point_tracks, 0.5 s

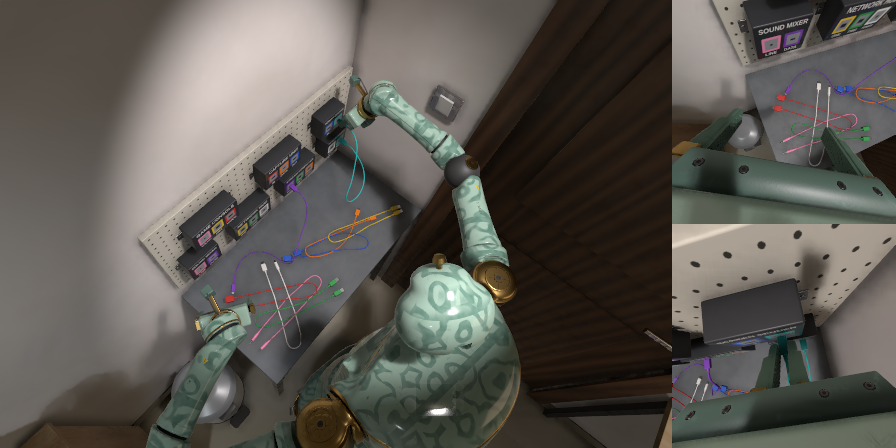R 26 -323 1255, -49 8 87, 62 -67 42, 12. L -284 221 1027, -25 -4 97, 94 -24 23, 110. Base. Camera 2103, 11 -45 -89
0: (364.4, 108.2, 1.151)
1: (340.2, 123.7, 1.248)
2: (346.3, 118.1, 1.262)
10: (224.5, 321.3, 0.911)
11: (250.2, 301.1, 1.043)
12: (199.7, 315.6, 1.012)
base: (0.000, 0.000, 0.000)

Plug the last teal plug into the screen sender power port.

0: (366.3, 108.3, 1.146)
1: (340.4, 124.2, 1.241)
2: (348.7, 116.6, 1.259)
10: (255.4, 308.0, 0.977)
11: (270.0, 296.6, 1.099)
12: (249.8, 296.4, 1.094)
base: (0.001, 0.000, 0.002)
